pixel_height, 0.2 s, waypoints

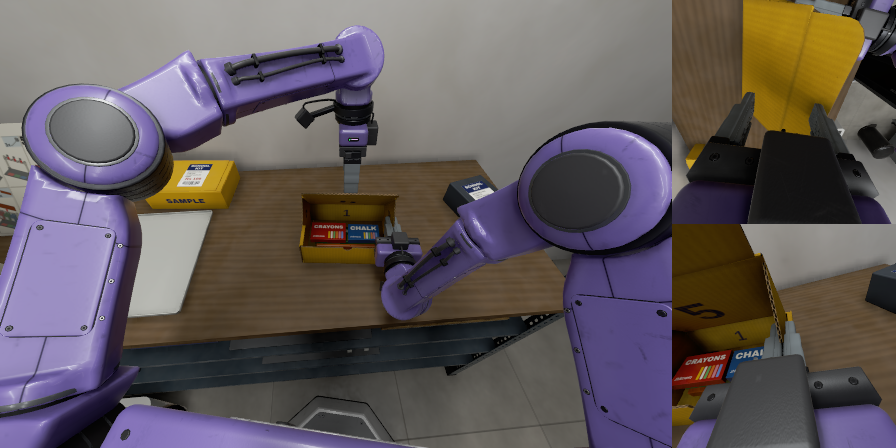R 137 477 411, 2 14 99, 100 1 -2, 6. L 30 339 427, 0 100 -6, -1 -6 -100, 72. Base. Head 7 49. Camera 581, 0 76 65, 100 0 0

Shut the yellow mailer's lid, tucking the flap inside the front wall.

R389222104500500500494 L349190216498501500500 B500500500
